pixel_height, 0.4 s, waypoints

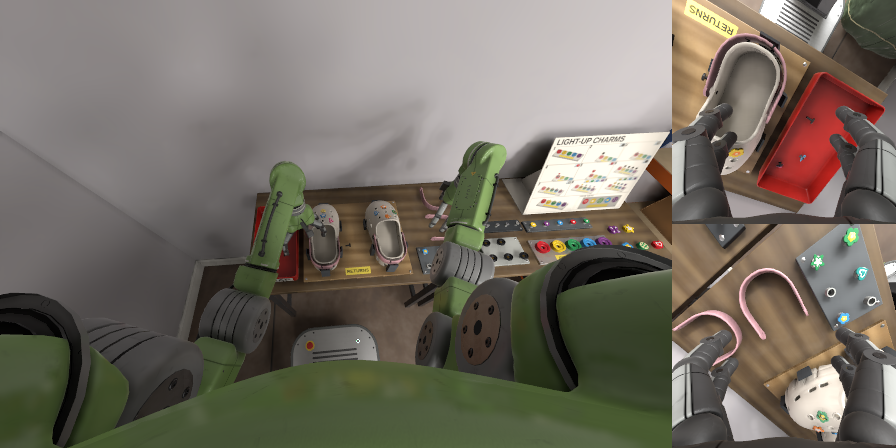R 375 666 430, -2 100 0, -47 -1 -88, 116, tips 19 -66 147, 18 66 147, -18 66 147, -18 -66 147. L -107 650 320, 2 99 -12, -86 -4 -51, 116, tips 19 66 147, 18 -66 147, -18 -66 146, -18 66 147. Base. Head -5 60. Camera 779, 0 87 50, 100 0 0

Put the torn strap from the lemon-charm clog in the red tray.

R446216077501456499499t500501500i500500500m500499500r500500500 L313238122497526497499t500500500i500500500m500499500r500500500 B500500500 E501500
